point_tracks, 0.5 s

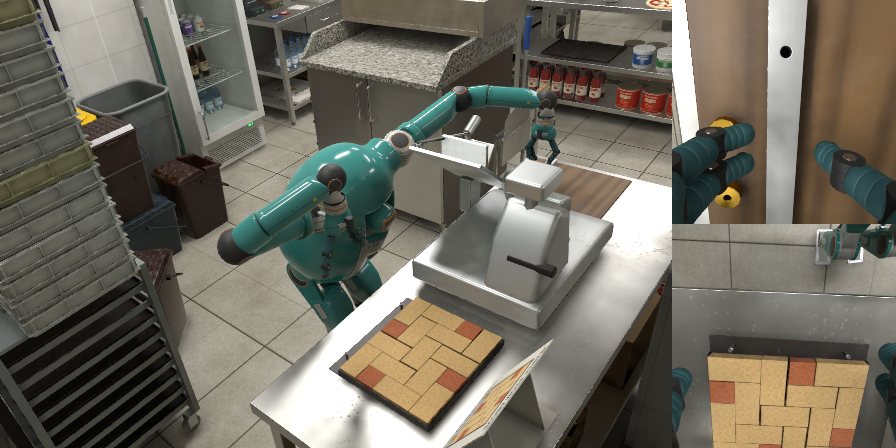R 17 84 1539, 12 82 56, 59 -51 63, 126, tips 0 -75 146, 12 74 147, -12 74 147. L 764 -240 2180, 11 83 55, 73 30 -61, 41, tips 0 30 145, 12 -28 146, -12 -28 146. Base. Camera 1190, -12 -82 -56
0: (336.3, 217.0, 1.472)
1: (324.9, 270.4, 1.493)
2: (357.2, 240.1, 1.585)
3: (0.000, -0.075, 0.146)
4: (0.012, 0.074, 0.147)
5: (-0.012, 0.074, 0.147)
10: (543.1, 128.9, 2.114)
11: (548.3, 160.4, 2.161)
12: (532.7, 156.5, 2.198)
13: (0.000, 0.030, 0.145)
14: (0.012, -0.028, 0.146)
15: (-0.012, -0.028, 0.146)
base: (0.000, 0.000, 0.000)

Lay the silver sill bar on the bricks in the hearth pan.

0: (336.2, 217.0, 1.472)
1: (324.8, 270.4, 1.493)
2: (357.1, 240.1, 1.585)
10: (535.2, 146.6, 2.111)
11: (540.9, 177.6, 2.159)
12: (525.2, 173.6, 2.196)
13: (0.000, 0.030, 0.146)
14: (0.012, -0.029, 0.146)
15: (-0.012, -0.029, 0.146)
